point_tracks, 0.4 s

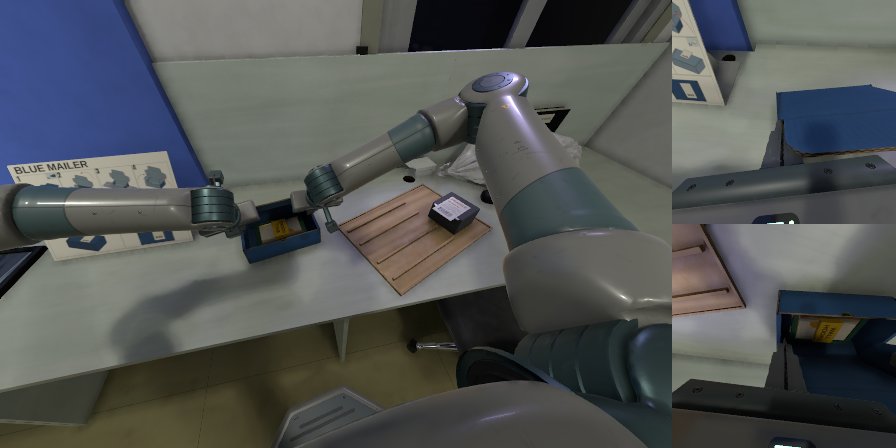R -84 -46 721, -23 14 96, -95 18 -26, 2. L -283 6 665, -21 13 97, 91 -33 25, 2. Base. Head -20 46. Camera 611, 0 -69 -72
0: (314.4, 200.1, 0.606)
1: (312.3, 208.3, 0.724)
2: (305.7, 209.4, 0.719)
10: (230.2, 218.9, 0.549)
11: (243.5, 223.8, 0.668)
12: (236.1, 226.2, 0.663)
base: (0.000, 0.000, 0.000)
head: (-0.351, 0.800)

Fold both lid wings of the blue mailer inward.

0: (315.8, 208.4, 0.610)
1: (312.4, 211.7, 0.729)
2: (306.4, 212.7, 0.723)
10: (233.3, 229.1, 0.554)
11: (248.0, 226.8, 0.676)
12: (234.3, 231.6, 0.666)
